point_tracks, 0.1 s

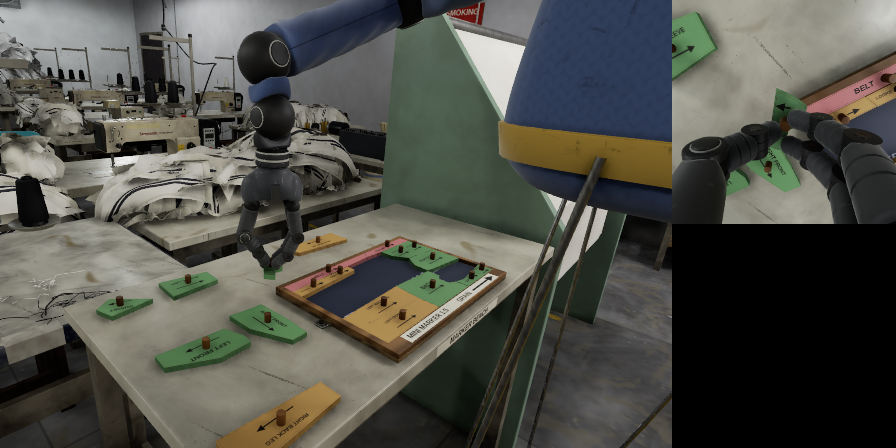R -125 62 808, -6 94 33, 96 -4 29, 1, tips 0 -14 176, 15 13 179, -15 7 177. Base. Camera 427, 5 -94 -33
0: (271.1, 195.6, 0.768)
1: (265.0, 255.5, 0.805)
2: (276.0, 254.8, 0.811)
3: (0.000, -0.014, 0.176)
4: (0.015, 0.013, 0.179)
5: (-0.015, 0.007, 0.177)
base: (0.000, 0.000, 0.000)

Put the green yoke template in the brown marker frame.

0: (284.5, 195.1, 0.776)
1: (278.6, 254.1, 0.815)
2: (288.9, 254.1, 0.817)
3: (0.000, -0.011, 0.175)
4: (0.015, 0.009, 0.178)
